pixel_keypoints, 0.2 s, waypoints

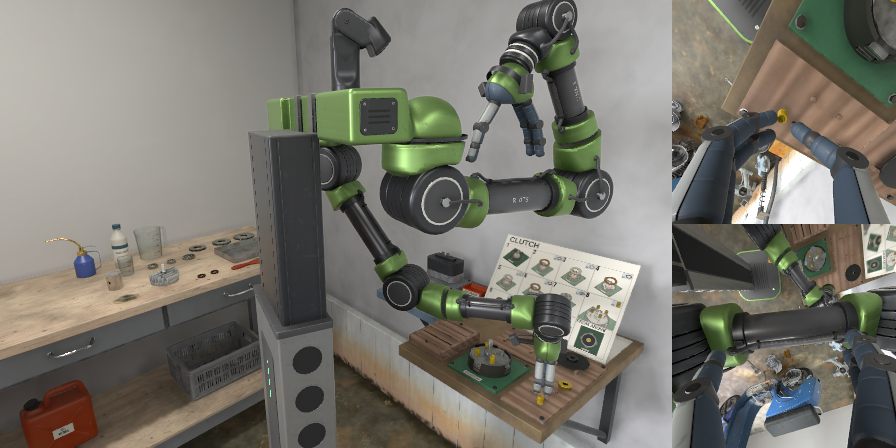R 315 -136 774, 3 96 27, 93 -13 34, 126, tips 0 -75 146, 12 74 147, -12 74 147. L 510 399 1027, 2 97 25, 44 -23 87, 15, tips 0 16 145, 12 -15 146, -12 -16 146. Base. Camera 1576, -4 -96 -27

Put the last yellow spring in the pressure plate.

R672289501635394501697386500 L708681504703738507702753500t500500500i500500500m500499500 B500500500
